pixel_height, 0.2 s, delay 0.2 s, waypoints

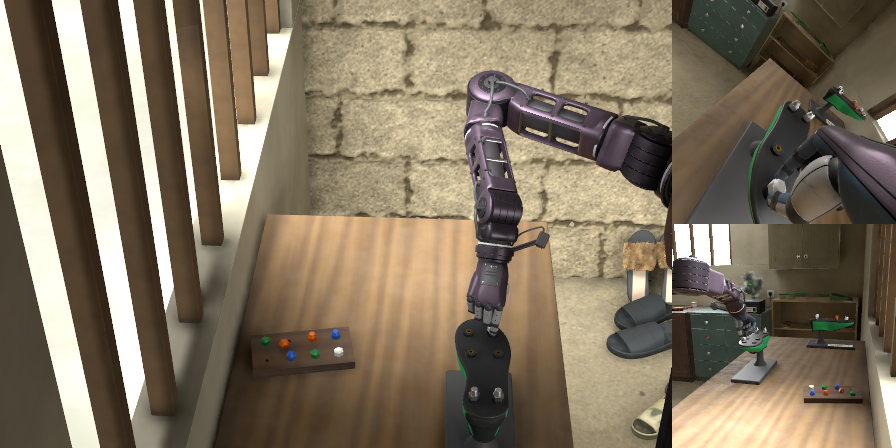R 239 1281 1451, 0 100 0, -25 0 -97, 4, tips 11 27 104, 14 50 105, 6 38 52, -8 36 47, -18 35 43. Base. Camera 1451, -1 59 81, 100 3 0

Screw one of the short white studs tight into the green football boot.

R493326168500593500496t506519493i504477489m500500500r500500500l500500500
